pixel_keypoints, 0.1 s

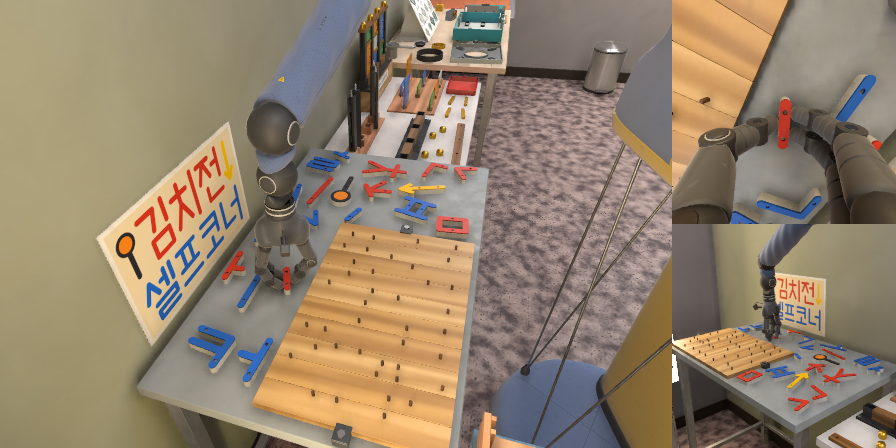R -110 117 988, 0 78 62, -99 7 -9, 14, tips 0 -18 176, 15 18 178, -15 18 178. Base. Camera 724, -5 -78 -62

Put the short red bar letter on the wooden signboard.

R446515499455576499446576500t500503500i500496500m500496500 B500500500
